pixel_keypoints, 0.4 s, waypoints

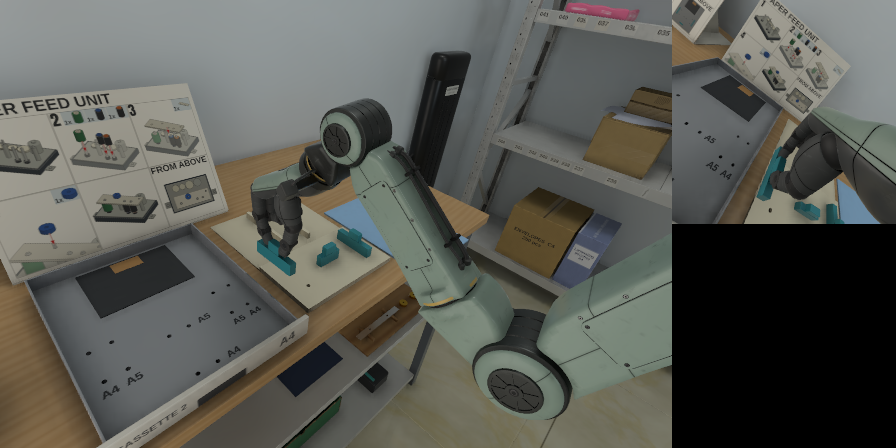R -102 29 644, -11 83 55, -71 -45 54, 11, tips 20 34 149, 21 76 150, 8 52 78, -13 49 70. Camera 507, 12 -83 -55

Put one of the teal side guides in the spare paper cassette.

R379449388387556404380546396t501510498i501490498m500501498r499502498
